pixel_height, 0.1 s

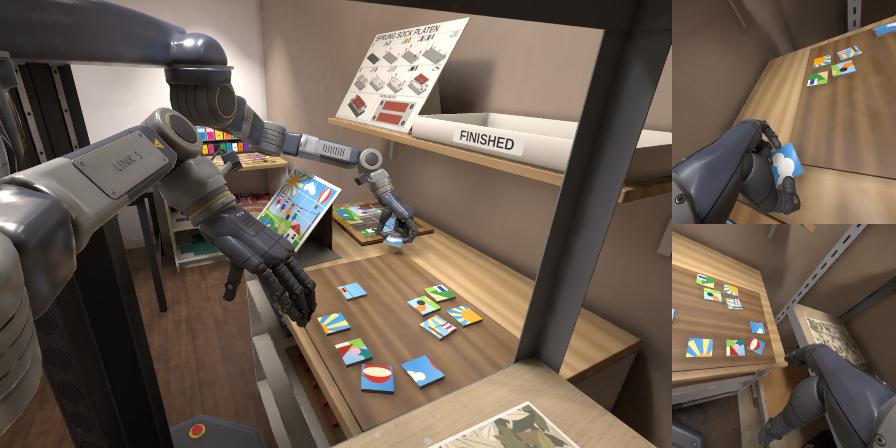R -91 283 401, 0 100 0, 97 0 -26, 96, tips 15 -12 123, 21 106 124, 4 106 125, -13 107 122, -28 104 102. L 169 423 884, -9 98 -15, -86 0 52, 28, tips 17 -18 107, 16 -78 108, 6 -45 64, -10 -42 58, -22 -41 52. Base. Camera 458, 0 39 92, 100 -1 0

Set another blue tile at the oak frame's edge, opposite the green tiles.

R267299174500500500500 L394236036500468500484t500496498i500505498m500500500r500501501l501500500 B500500500
